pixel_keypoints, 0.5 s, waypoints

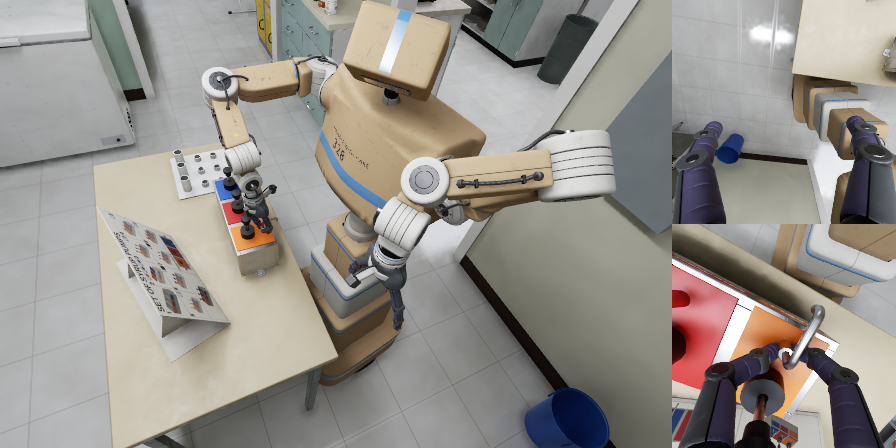R -241 12 1170, 1 59 81, 76 52 -39, 7, tips 0 -11 144, 0 13 145. L 79 146 731, -10 62 78, -57 -68 47, 126, tips 0 74 146, 0 -74 147. Base. Camera 1093, 10 -62 -78

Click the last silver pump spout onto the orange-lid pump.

R419474509424506506428509510t500538471i500448452 L549558500516566500560648500t500500500 B500500500
